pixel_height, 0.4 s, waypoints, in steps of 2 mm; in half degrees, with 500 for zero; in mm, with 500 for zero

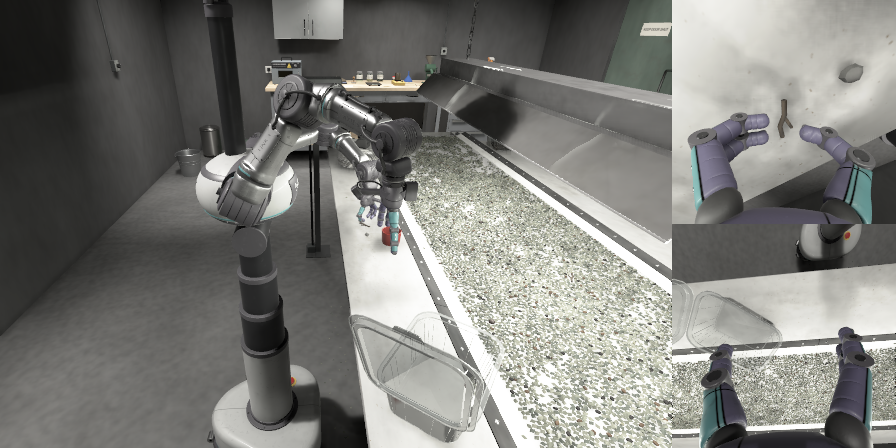R 96 327 585, 0 100 0, -6 0 100, 83, tips 0 -50 96, 8 49 97, -8 49 97. L 104 562 1100, 0 100 0, -66 0 -75, 22, tips 0 17 84, 8 -16 85, -8 -16 85. Camera 1492, 0 46 89, 100 -1 0

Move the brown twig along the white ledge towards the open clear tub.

R388233583 L365226453500500500499t500500500i500500500m500501500
